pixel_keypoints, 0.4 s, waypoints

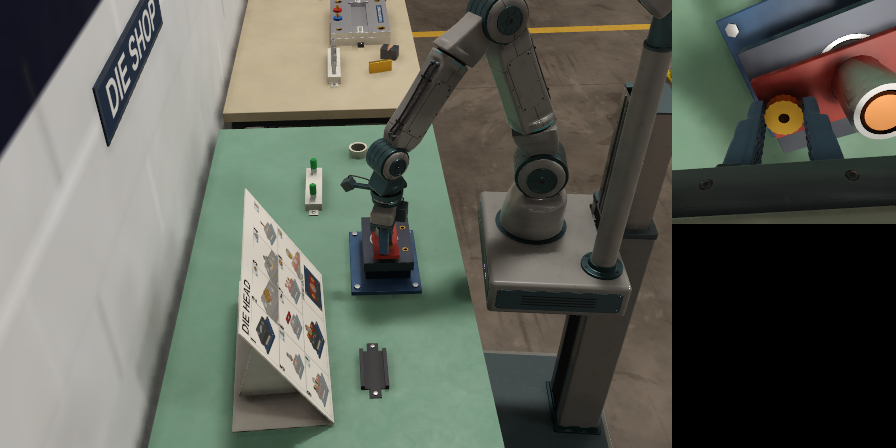R 111 44 1634, 3 79 61, 26 -60 76, 29. Base. Camera 1155, -3 -79 -62

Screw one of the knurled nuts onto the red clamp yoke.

R549463500544530510553527490 B500500500
